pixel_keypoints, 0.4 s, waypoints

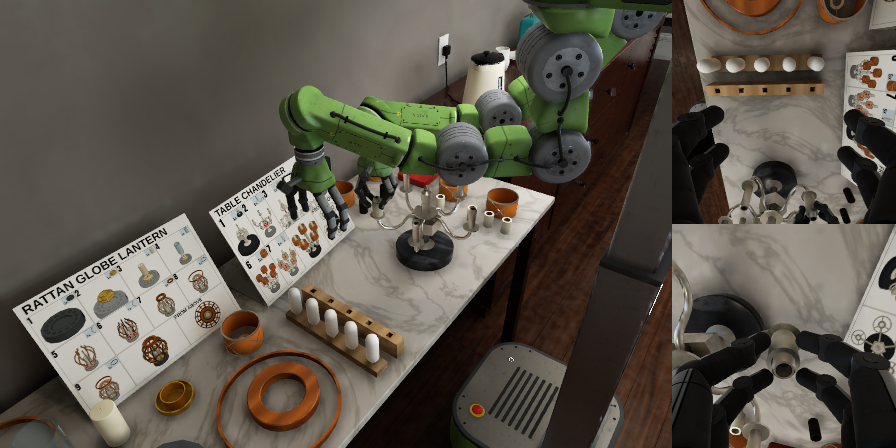R 113 -65 1320, 10 81 58, -93 -13 33, 20, tips 18 -18 147, 18 18 147, -18 18 147, -18 -18 146. L -40 -10 1039, 8 81 59, -72 -36 59, 100, tips 18 58 147, 18 -58 147, -18 -58 147, -18 58 147. Base. Camera 923, -8 -81 -58

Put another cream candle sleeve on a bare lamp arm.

R545380484555441484539437487t500499500i500501500m500501500r500499500 L475421500461477502502508498t500500500i500500500m500500500r500500500 B500500500
